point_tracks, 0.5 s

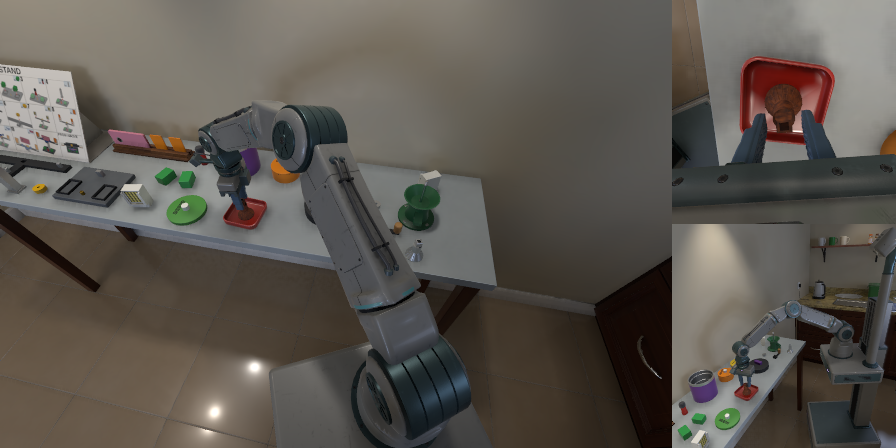R -282 -70 889, 0 62 79, 4 -78 62, 36. Base. Head -15 51. Camera 1514, 0 -63 -78
0: (229.3, 168.9, 0.795)
1: (238.2, 206.5, 0.872)
2: (242.6, 192.8, 0.906)
base: (0.000, 0.000, 0.000)
head: (-0.261, 0.889)

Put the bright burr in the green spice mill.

0: (238.8, 152.7, 0.738)
1: (247.6, 194.5, 0.815)
2: (251.7, 180.3, 0.849)
head: (-0.260, 0.887)
